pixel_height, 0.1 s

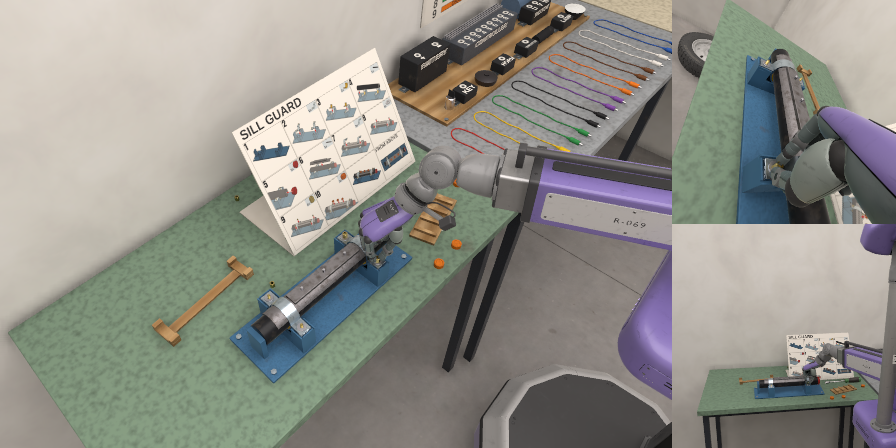R 68 851 656, -1 100 0, -96 -1 -26, 0, tips 16 41 121, 16 59 121, 7 33 70, -8 29 64, -17 31 56. Base. Camera 929, -2 75 66, 100 2 0

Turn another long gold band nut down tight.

R378256078500509500501t509534478i506469485m500500501r500499500l500499501 B500500500
